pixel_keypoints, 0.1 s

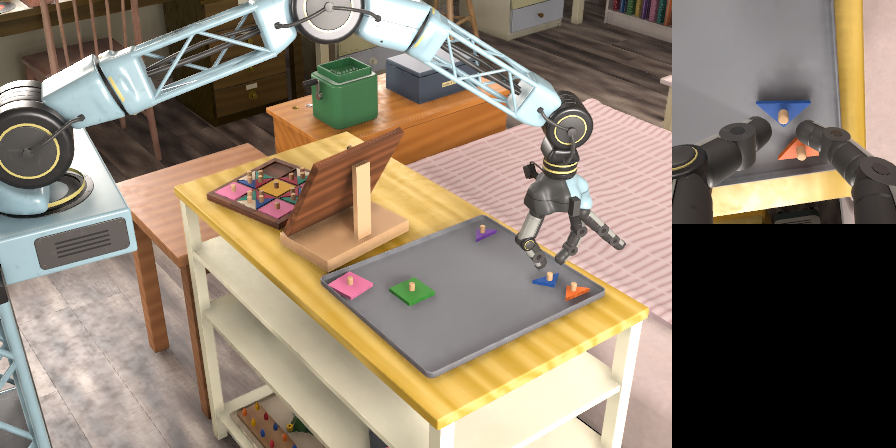R 403 61 1671, 4 86 51, 94 -20 26, 20, tips 0 -23 175, 30 126 156, 0 21 178, -30 126 156. Base. Camera 983, -4 -86 -51

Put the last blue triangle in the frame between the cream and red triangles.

R717467501705552502721546501t500500500i500502498m500500500r500502497 B500500500
